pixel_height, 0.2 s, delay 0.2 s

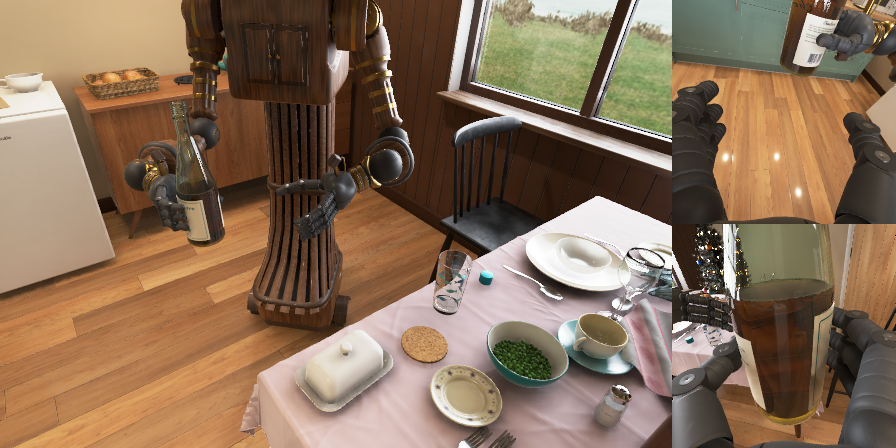R -274 458 754, 77 -2 -64, -64 1 -77, 71, tips 0 -44 144, 23 45 147, 0 44 147, -23 44 146. L -84 485 800, -89 29 -36, -41 -16 90, 120, tips 0 70 145, 23 -68 147, 0 -68 147, -23 -68 147. Camera 715, 1 55 84, 100 -2 0

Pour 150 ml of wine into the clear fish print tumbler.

R199205260500500500486t500536492i500481498m500481498r500480497 L248193273473506522499t500500500i500499500m500500500r500500500
